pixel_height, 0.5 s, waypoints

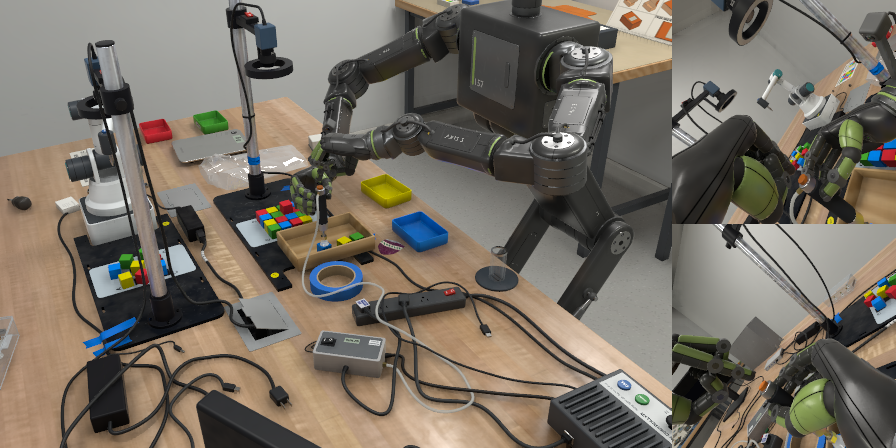R -69 694 1287, 35 1 -94, -93 -6 -35, 18, tips 15 28 124, 21 61 125, 4 60 125, -13 59 121, -28 57 109. L -63 642 1279, -56 83 1, 78 53 -35, 0, tips 21 -44 80, 18 -47 124, 6 -44 74, -10 -40 66, -22 -39 60. Base. Camera 846, -2 51 86, 100 5 0

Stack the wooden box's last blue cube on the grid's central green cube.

R309170204500500501486t500515496i500495499m500494497r501499500l500501500 L311150255499500499500t500500500i500499500m500500500r500500500l501501501 B500500500
